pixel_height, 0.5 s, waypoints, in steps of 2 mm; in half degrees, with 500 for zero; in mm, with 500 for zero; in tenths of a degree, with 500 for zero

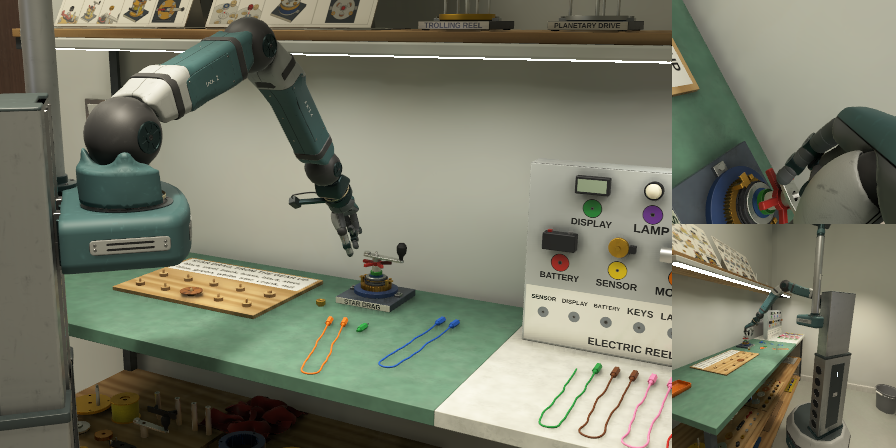R 36 503 1877, 23 97 -3, 26 -4 96, 24, tips 15 20 124, 15 75 125, 6 43 74. Base. Camera 1462, 0 23 97, 100 0 0

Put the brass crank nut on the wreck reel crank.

R319285433497477491500t500500500i500500500m500500499 B500500500
